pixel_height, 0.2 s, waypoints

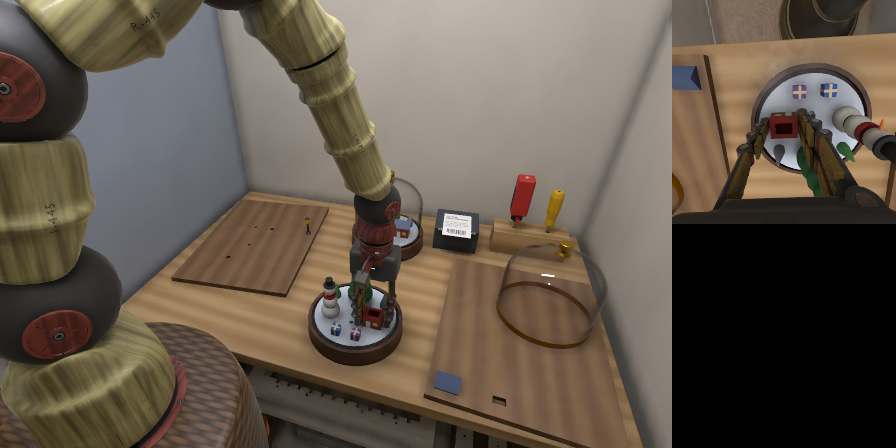R 59 601 571, 0 100 0, -94 0 34, 47. Base. Camera 668, -2 54 84, 100 3 0

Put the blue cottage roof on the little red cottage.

R373309083 B500500500
